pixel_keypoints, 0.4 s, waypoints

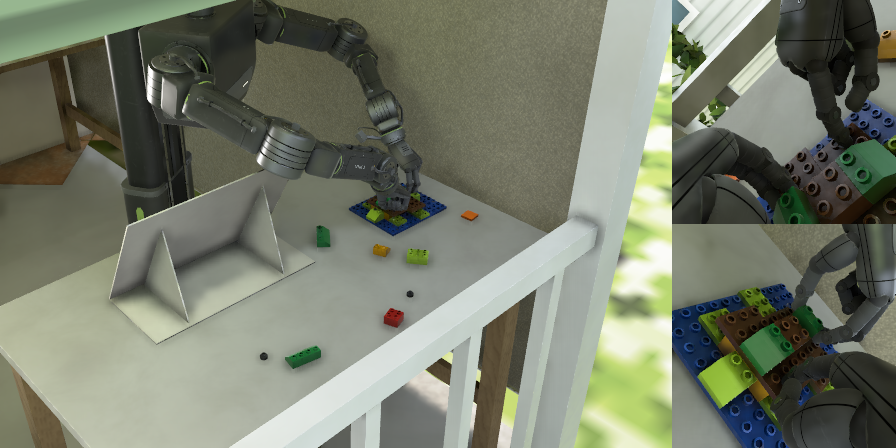R 123 -16 1920, -6 88 48, 56 -37 74, 0, tips 28 65 79, 24 92 102, 5 34 54, -8 32 50, -18 31 46. L 167 -91 2008, 0 83 55, -66 -42 63, 25, tips 13 -21 104, 19 -59 105, 5 -58 105, -8 -35 48, -18 -34 43. Base. Camera 1077, 0 -84 -55

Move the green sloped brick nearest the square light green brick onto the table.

R554429504547500501551495501t500500500i496473505m500500500r500500501l500500500 L568380499561439497570447501t505464483i498520493m499519492r500500501l500500500 B500501499
